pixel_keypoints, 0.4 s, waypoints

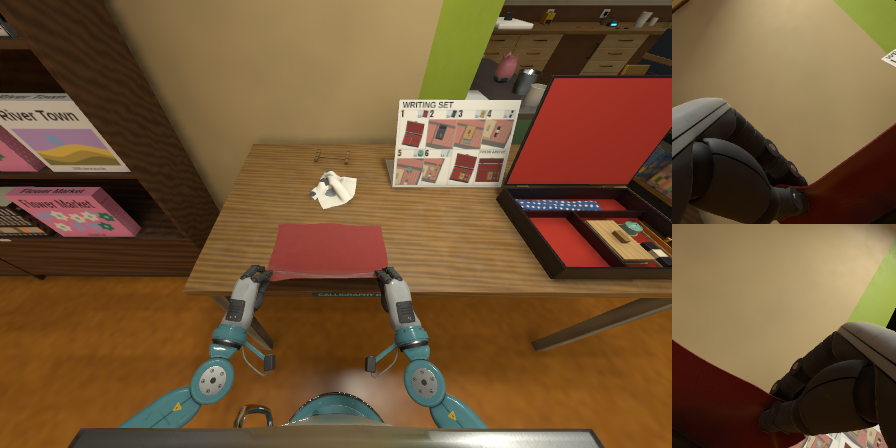R 110 130 554, -17 -27 95, 0 -96 -27, 0, tips 16 43 126, 22 54 126, 4 49 127. L -171 127 555, 18 -28 95, 0 96 28, 0, tips 14 -38 125, 21 -50 126, 3 -49 126. Base. Head 0 49. Camera 1363, 0 -66 -75

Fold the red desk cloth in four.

R567584485544564492544552498t500516494i499490496m500493497 L401582484431565493430549497t502485495i499510496m501504498 B500500500
